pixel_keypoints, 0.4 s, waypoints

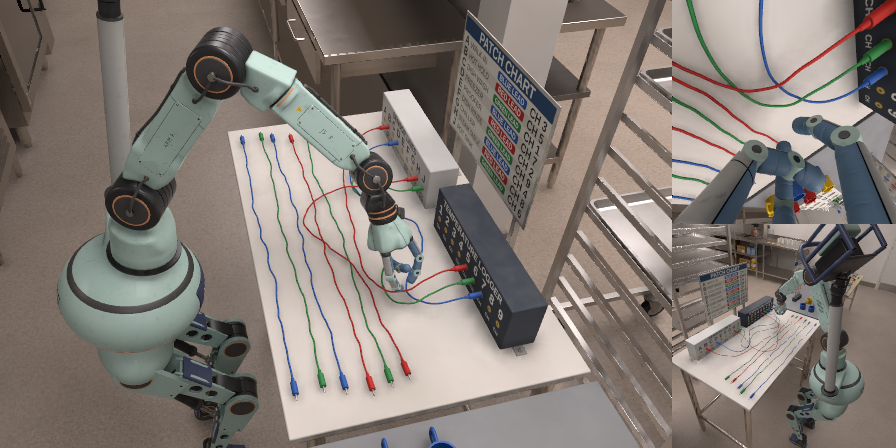R 139 120 1270, 28 88 39, 60 16 -78, 28, tips 0 28 103, 17 9 146, -17 9 147. Base. Camera 1037, 0 -73 -68

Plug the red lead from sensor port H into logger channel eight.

R559586433561661430569674427t500500500i500500500m500500500 B500500500
